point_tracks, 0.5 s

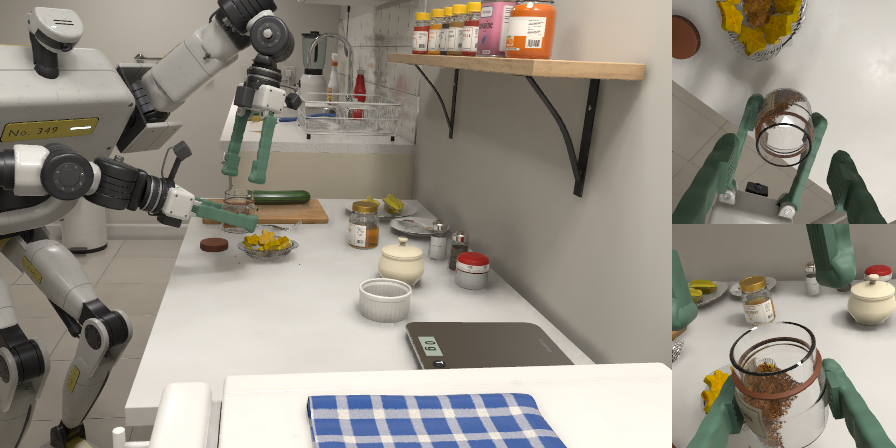R -182 -12 1171, 78 23 58, 53 25 -81, 61. L -173 -99 1152, -23 97 8, 66 21 -72, 76. Camera 1188, 4 -96 -27
0: (181.4, 201.3, 1.101)
1: (231.5, 212.0, 1.203)
2: (248.4, 222.1, 1.138)
10: (256.7, 107.6, 1.143)
11: (257.6, 174.4, 1.118)
12: (229.1, 166.7, 1.187)

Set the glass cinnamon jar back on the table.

0: (181.7, 200.9, 1.102)
1: (232.6, 212.2, 1.200)
2: (247.6, 221.1, 1.142)
10: (253.2, 130.0, 1.145)
11: (253.4, 197.3, 1.121)
12: (224.0, 187.3, 1.188)
